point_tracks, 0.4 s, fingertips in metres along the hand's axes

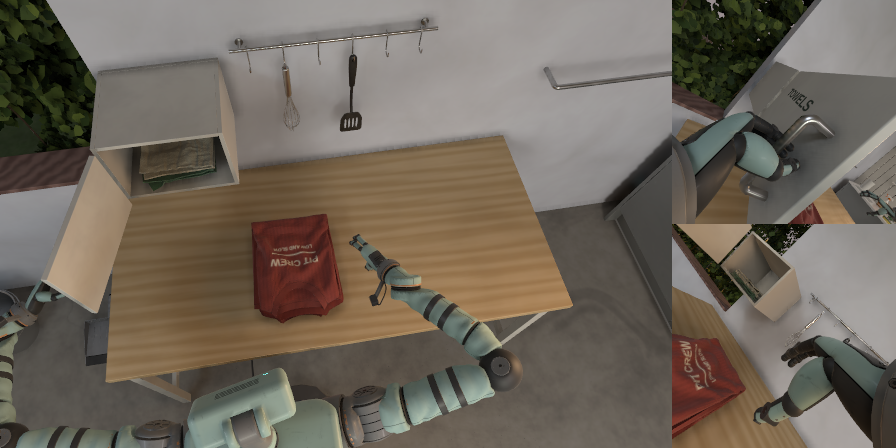R 69 87 1324, -28 4 96, -48 -87 -11, 70, tips 12 -2 104, 18 80 105, 3 81 105. L -670 154 1183, 99 -15 7, 16 88 -45, 11, tips 13 -28 104, 18 -51 105, 4 -52 105. Base. Camera 2335, 0 -46 -89
0: (374.5, 254.8, 1.209)
1: (366.8, 267.1, 1.329)
2: (351.6, 239.8, 1.319)
3 thumb: (0.012, -0.002, 0.104)
4 index: (0.018, 0.080, 0.105)
5 middle: (0.003, 0.081, 0.105)
10: (22.2, 291.0, 1.174)
11: (70.5, 289.3, 1.176)
12: (71.7, 278.0, 1.190)
13 thumb: (0.013, -0.028, 0.104)
14 index: (0.018, -0.051, 0.105)
15 middle: (0.004, -0.052, 0.105)
base: (0.000, 0.000, 0.000)

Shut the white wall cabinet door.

0: (374.6, 254.7, 1.209)
1: (366.9, 267.2, 1.329)
2: (351.8, 239.8, 1.320)
4 index: (0.017, 0.080, 0.105)
10: (42.7, 298.0, 1.165)
11: (92.3, 290.4, 1.174)
12: (91.5, 279.0, 1.188)
13 thumb: (0.013, -0.027, 0.104)
14 index: (0.017, -0.051, 0.105)
base: (0.000, 0.000, 0.001)
